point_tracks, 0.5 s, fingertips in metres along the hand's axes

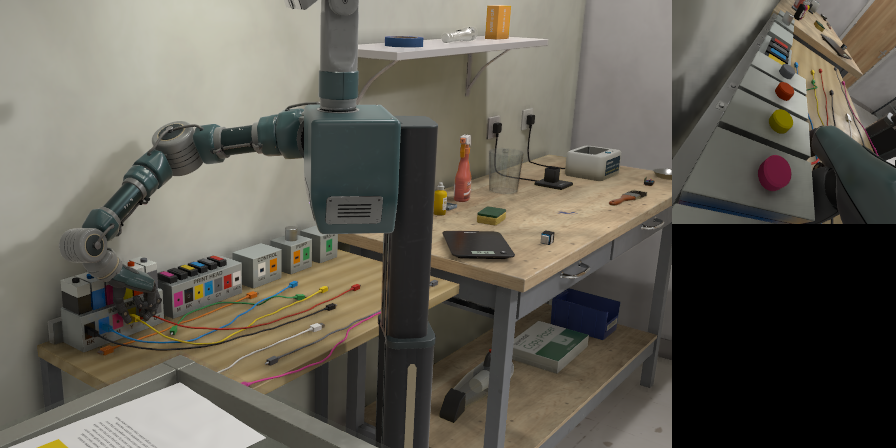R -434 199 1712, -3 93 37, 81 -20 56, 22, tips 15 28 124, 24 64 125, 6 66 125, -10 41 65, -21 39 59. Base. Camera 746, 2 -96 -29
0: (131.7, 264.1, 1.668)
1: (126.2, 316.9, 1.700)
2: (144.5, 311.9, 1.724)
3 thumb: (0.015, 0.028, 0.124)
4 index: (0.024, 0.064, 0.125)
5 middle: (0.006, 0.066, 0.125)
6 ring: (-0.010, 0.041, 0.065)
7 little: (-0.021, 0.039, 0.059)
base: (0.000, 0.000, 0.000)

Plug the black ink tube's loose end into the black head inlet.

0: (142.0, 256.8, 1.637)
1: (136.1, 310.8, 1.669)
2: (154.8, 305.7, 1.693)
4 index: (0.024, 0.066, 0.125)
5 middle: (0.006, 0.065, 0.125)
6 ring: (-0.010, 0.040, 0.066)
